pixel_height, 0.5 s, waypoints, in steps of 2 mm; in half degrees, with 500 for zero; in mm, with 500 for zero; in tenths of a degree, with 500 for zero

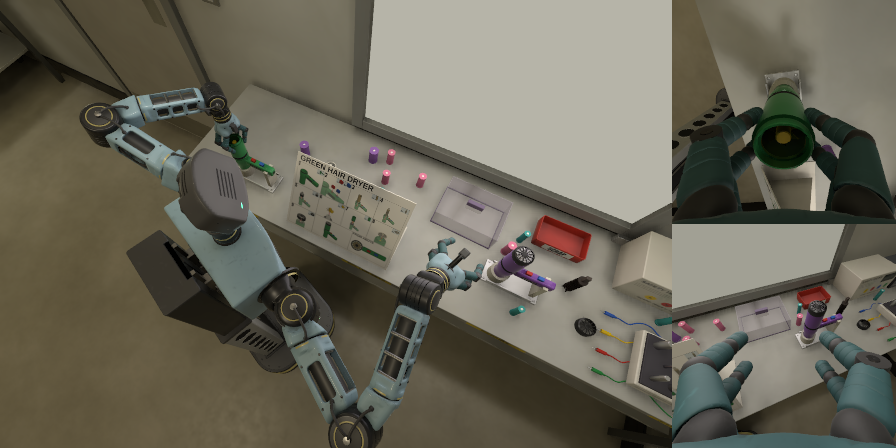R 293 826 271, 63 58 53, 65 0 -76, 74, tips 19 -45 131, 19 45 131, -19 45 131, -19 -45 131. L -391 1010 779, 0 100 -1, 59 1 81, 40, tips 19 28 130, 19 -28 131, -19 -29 131, -19 28 131. Base. Camera 1997, -2 91 41, 100 2 0

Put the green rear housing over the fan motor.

R460258585500500501501t500500500i500500500m500500500r500499500 L234142493500632500485t499477493i502538482m502538482r503463483 B500500500
